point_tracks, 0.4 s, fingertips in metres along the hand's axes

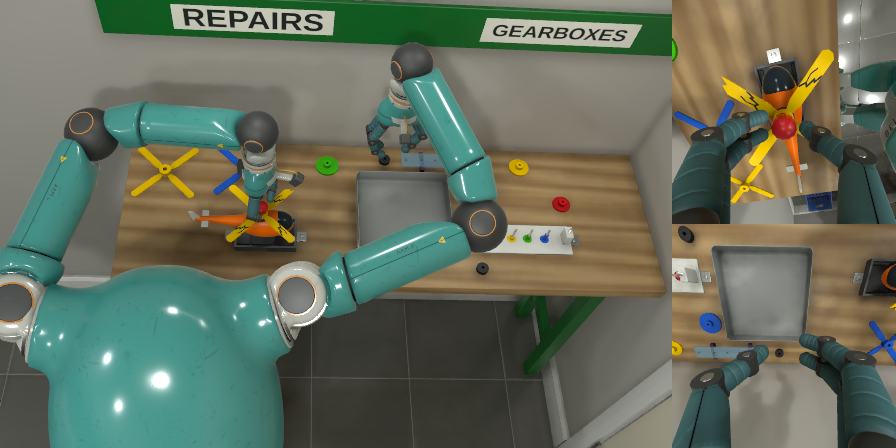R 115 -153 1444, -7 52 85, -99 4 -10, 33, tips 0 -26 145, 12 25 146, -12 25 146. L -149 -37 1444, -6 52 85, -25 82 -52, 34, tips 0 26 146, 12 -25 146, -12 -25 146. Base. Camera 1342, 7 -52 -85
0: (401.3, 106.5, 1.342)
1: (405.6, 145.7, 1.447)
2: (379.3, 146.5, 1.441)
3 thumb: (0.000, -0.026, 0.145)
4 index: (0.012, 0.025, 0.146)
5 middle: (-0.012, 0.025, 0.146)
10: (258.6, 169.6, 1.342)
11: (256.2, 215.5, 1.430)
12: (264.2, 193.9, 1.458)
13 thumb: (0.000, 0.026, 0.146)
14 index: (0.012, -0.025, 0.146)
15 middle: (-0.012, -0.025, 0.146)
base: (0.000, 0.000, 0.000)

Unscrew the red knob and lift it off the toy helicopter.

0: (401.3, 106.5, 1.342)
1: (405.6, 145.7, 1.447)
2: (379.2, 146.4, 1.441)
10: (257.7, 170.0, 1.342)
11: (247.8, 211.0, 1.435)
12: (270.7, 198.8, 1.453)
